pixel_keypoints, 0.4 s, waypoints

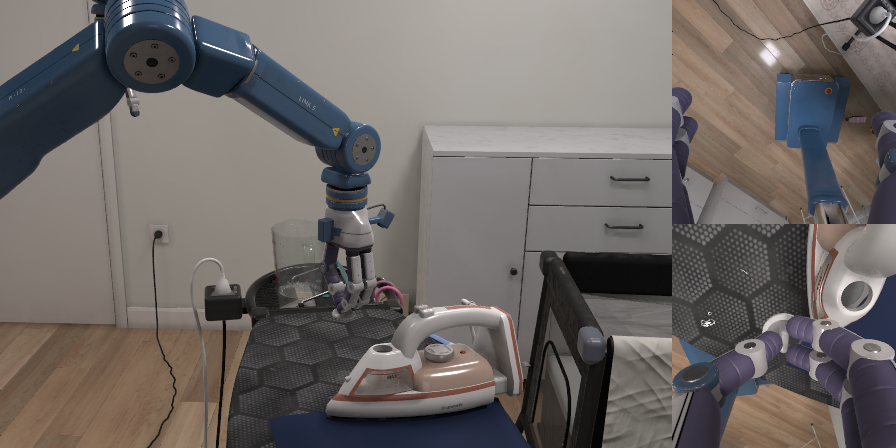R 13 113 1122, -1 95 31, 61 25 -75, 2, tips 0 -10 145, 12 10 147, -12 8 147. L -453 -245 1553, -1 96 30, 68 22 -70, 126, tips 0 75 145, 12 -74 147, -12 -74 147. Camera 1472, 1 -95 -30

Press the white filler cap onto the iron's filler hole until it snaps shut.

R540502457536618457541625457t500510495i500493497m500492496 L277233500299328500265316500
